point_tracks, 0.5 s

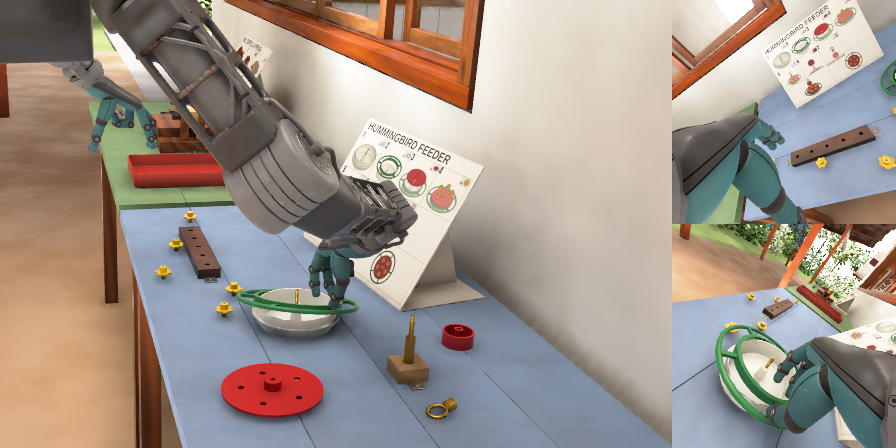R -8 120 1406, -12 91 39, -44 -40 80, 24, tips 20 27 124, 29 73 125, 5 61 123, -10 41 59. L -418 -156 1653, -6 94 32, -83 13 -54, 96, tips 15 12 123, 23 -106 124, 6 -106 125, -10 -41 66. Base. Camera 640, 6 -94 -32
0: (338.7, 229.2, 1.360)
1: (336.0, 301.1, 1.388)
2: (324.3, 288.6, 1.424)
3: (0.020, 0.027, 0.124)
4: (0.029, 0.073, 0.125)
5: (0.005, 0.061, 0.123)
6: (-0.010, 0.041, 0.059)
10: (120.4, 82.2, 1.614)
11: (92.3, 145.7, 1.622)
12: (149.8, 141.1, 1.684)
13: (0.015, 0.012, 0.123)
14: (0.023, -0.106, 0.124)
15: (0.006, -0.106, 0.125)
16: (-0.010, -0.041, 0.066)
base: (0.000, 0.000, 0.000)

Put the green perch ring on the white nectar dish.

0: (338.4, 219.5, 1.365)
1: (336.8, 296.8, 1.368)
2: (320.3, 280.1, 1.430)
3: (0.015, 0.012, 0.124)
4: (0.024, 0.080, 0.125)
5: (0.006, 0.079, 0.125)
6: (-0.010, 0.040, 0.065)
15: (0.005, -0.106, 0.125)
16: (-0.010, -0.040, 0.066)
